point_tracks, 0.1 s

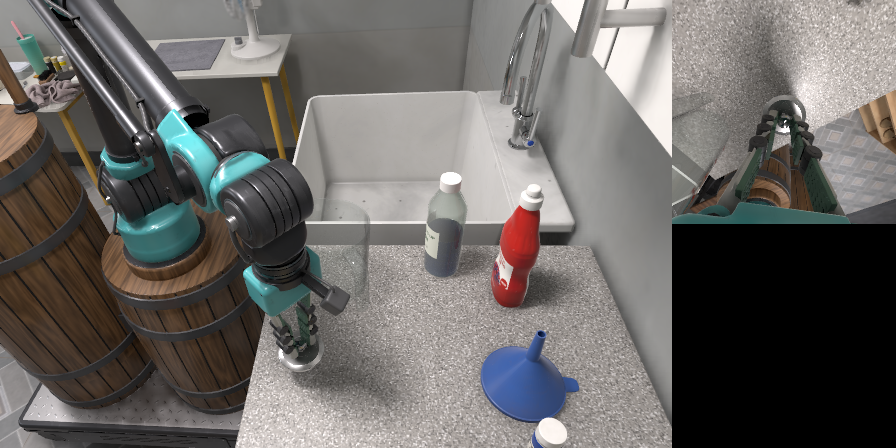R -54 163 660, 7 73 68, -74 49 -45, 19. Camera 961, -7 -73 -68
0: (285.0, 284.0, 0.578)
1: (307.7, 329.7, 0.669)
2: (286.4, 346.3, 0.651)

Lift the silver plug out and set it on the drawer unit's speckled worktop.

0: (285.3, 283.8, 0.578)
1: (302.9, 333.4, 0.664)
2: (291.9, 341.9, 0.655)
